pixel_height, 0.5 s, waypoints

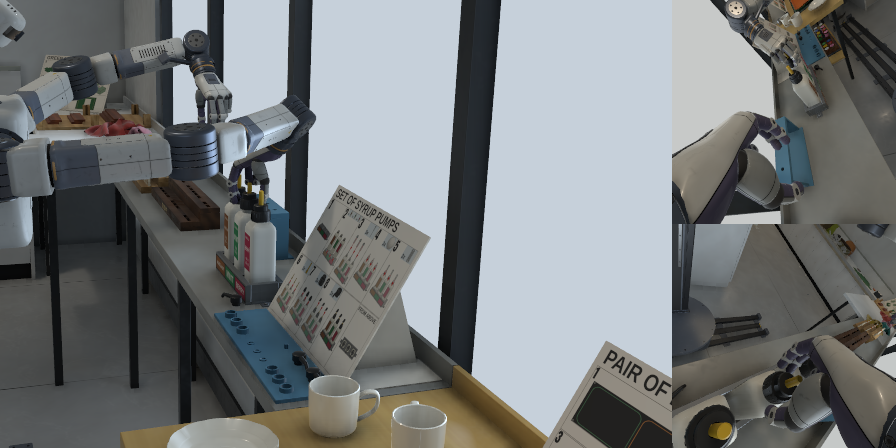R -176 461 1972, -1 100 0, -84 -1 54, 51, tips 15 14 124, 24 80 126, 7 80 126, -10 40 66, -21 39 59. L -315 357 2339, 0 100 0, -58 0 82, 52, tips 15 -13 124, 23 -81 126, 6 -81 125, -10 -40 66, -21 -39 59. Base. Camera 659, 1 25 97, 100 -4 0

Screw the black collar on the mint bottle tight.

R248198199499486500501t500500500i500500500m500500500r500500500l499500499 L208125304500498500499t500500500i500500500m499500500r500500500l500500500 B500499500
